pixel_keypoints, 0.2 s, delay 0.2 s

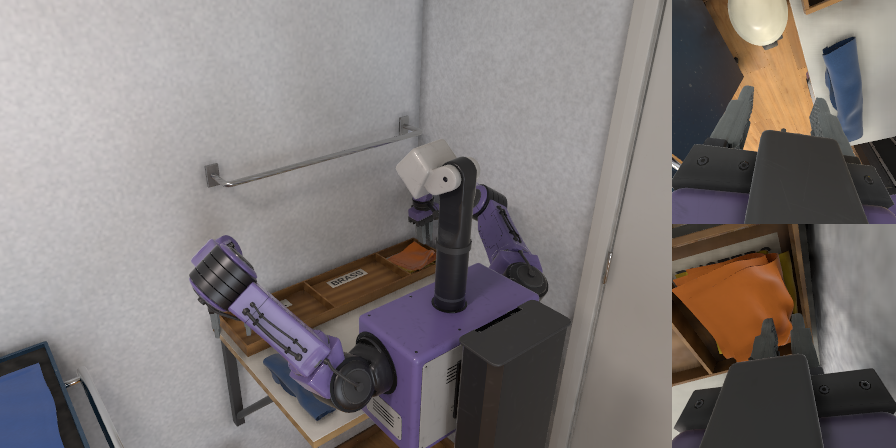R 299 46 1914, 13 85 51, 83 -38 42, 18. L -250 257 1390, 4 89 45, 100 -7 6, 64. Base. Camera 1001, -3 -89 -45

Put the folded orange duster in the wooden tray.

R587474498584524498593518498 L391594500 B500500500
